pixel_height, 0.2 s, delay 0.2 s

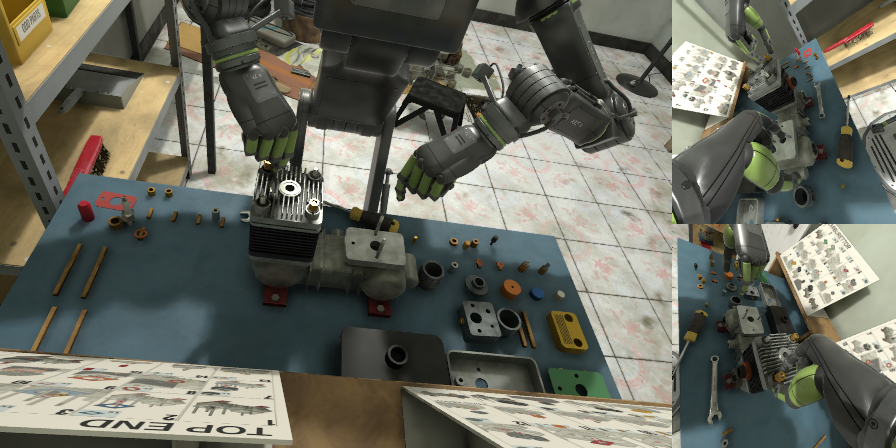R -23 436 499, -1 100 1, 72 1 -70, 9, tips 16 30 124, 15 63 125, 7 45 63, -10 43 56, -22 42 51. L 233 480 518, 0 100 1, 95 0 30, 39, tips 15 -10 124, 15 -84 125, 7 -43 74, -10 -40 66, -21 -39 60. Base. Camera 662, 13 74 66, 98 -18 0

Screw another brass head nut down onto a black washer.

R268158227499426499501t500499500i500501500m500499507r500498506l501498505 L421191182t500501501i500500500m500500499r500500499l500500500 B500500500
